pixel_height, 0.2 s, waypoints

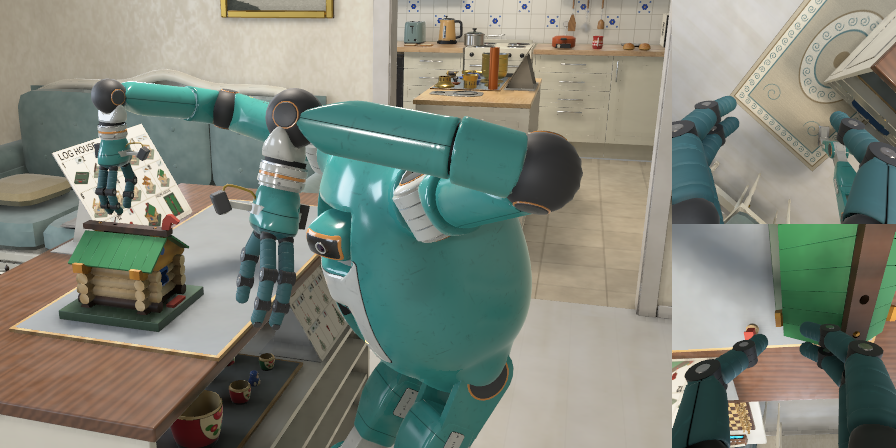R -471 462 1611, 1 100 -1, -29 -1 -96, 31, tips 0 -25 146, 12 24 147, -12 24 147. L -104 384 889, -22 95 -22, -37 12 92, 93, tips 0 56 146, 12 -55 147, -12 -54 147. Base. Camera 669, 0 30 95, 100 1 0

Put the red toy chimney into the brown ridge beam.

R118217154500500500500t500500500i500500500m500500500 L254302285500500500501t500501500i500500500m500500500 B500500500
